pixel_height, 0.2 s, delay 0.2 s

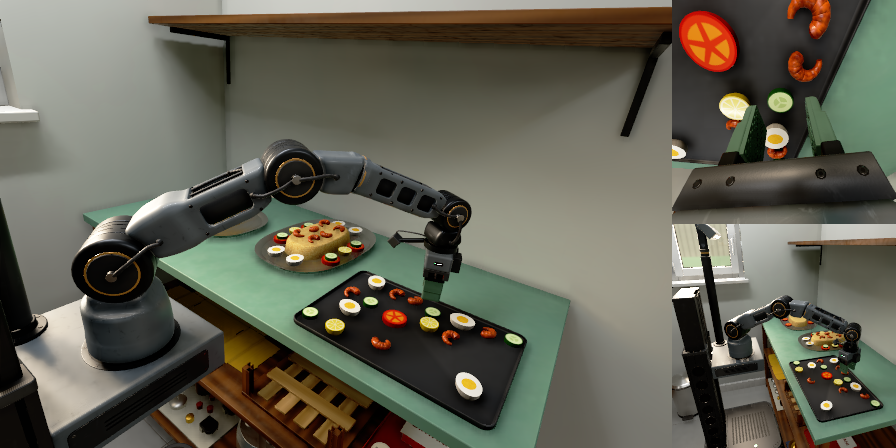R 251 429 716, 0 100 0, 26 0 97, 44. Base. Camera 495, 3 38 93, 100 -8 0

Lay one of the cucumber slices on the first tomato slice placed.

R435299044500504501500 B500500500
